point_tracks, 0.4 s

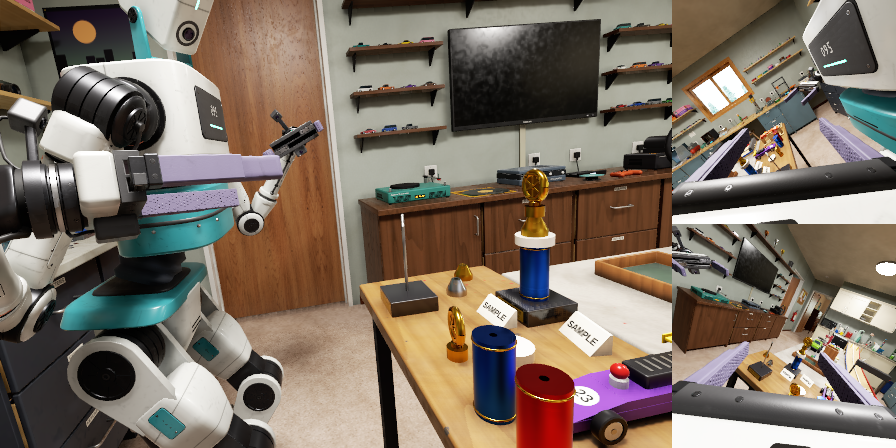R -109 -47 429, 81 -13 58, 56 -17 -81, 128. L -103 -196 842, 8 26 -96, -87 50 6, 128. Camera 1031, -10 -97 -20
0: (133.0, 192.2, 0.360)
1: (226.6, 198.0, 0.489)
2: (270.2, 165.5, 0.369)
10: (293.2, 139.1, 0.957)
11: (265.2, 156.4, 0.846)
12: (318.7, 124.7, 0.837)

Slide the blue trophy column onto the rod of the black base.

0: (121.8, 193.6, 0.356)
1: (220.9, 199.0, 0.484)
2: (260.3, 166.7, 0.362)
10: (294.7, 138.8, 0.951)
11: (265.6, 156.3, 0.841)
12: (319.5, 124.3, 0.829)
